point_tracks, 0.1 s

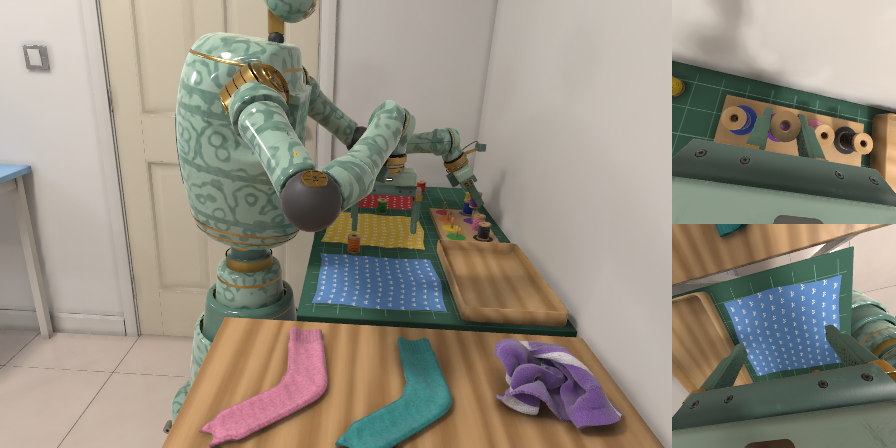R 99 4 1000, -3 93 36, -100 -5 3, 110. L 427 -73 1452, 54 79 28, -4 36 -93, 33. Base. Camera 521, 4 -93 -36
0: (387.1, 168.5, 0.957)
1: (414.4, 226.3, 0.998)
2: (351.6, 223.4, 1.002)
10: (458.0, 165.8, 1.418)
11: (478.8, 201.5, 1.427)
12: (474.8, 196.0, 1.477)
base: (0.000, 0.000, 0.000)

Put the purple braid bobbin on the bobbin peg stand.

0: (387.1, 168.5, 0.957)
1: (414.3, 226.3, 0.998)
2: (351.6, 223.4, 1.002)
10: (457.8, 167.1, 1.419)
11: (478.4, 202.6, 1.429)
12: (474.6, 197.4, 1.476)
